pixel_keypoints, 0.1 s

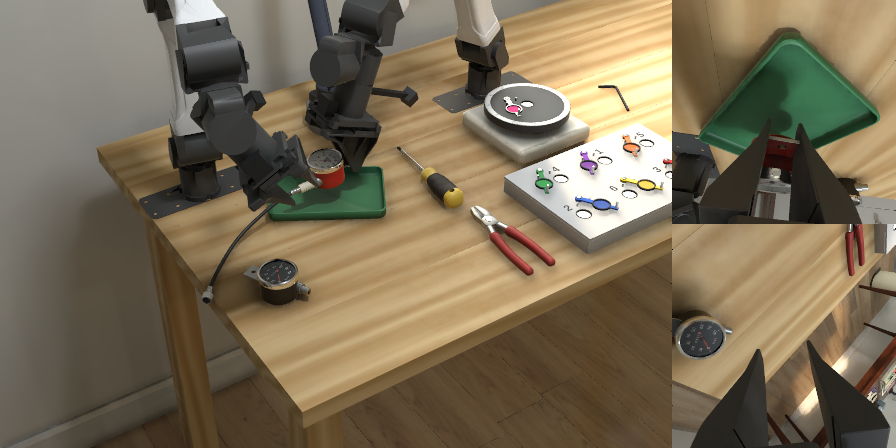R -48 -48 1329, 62 65 44, 77 -60 -21, 40. L 28 -101 1580, -27 86 43, 50 50 -70, 23. Camera 924, -3 -80 -60

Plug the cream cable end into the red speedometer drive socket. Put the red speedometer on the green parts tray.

R408357500 L537317505522424508512410503
